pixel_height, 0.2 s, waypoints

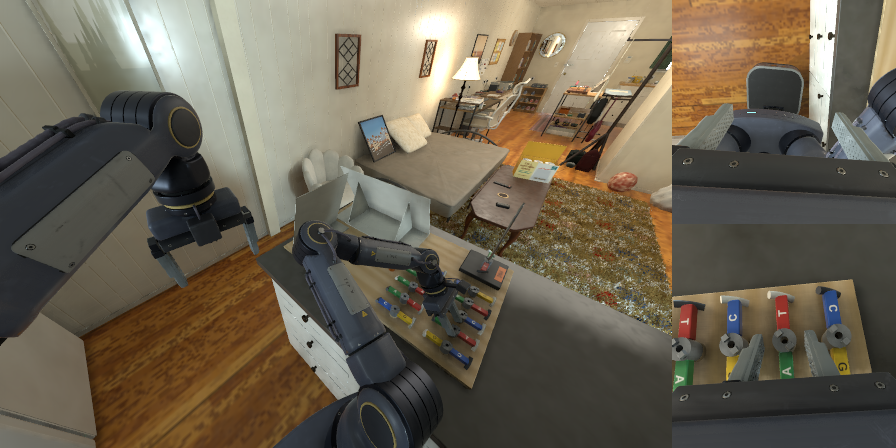R 347 642 332, 47 77 -44, -68 0 -74, 44. L -202 294 265, 0 100 0, 80 0 60, 110. Base. Camera 700, 0 62 78, 100 0 0

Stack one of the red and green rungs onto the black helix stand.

R452327044500500500500 L219260407 B500500500
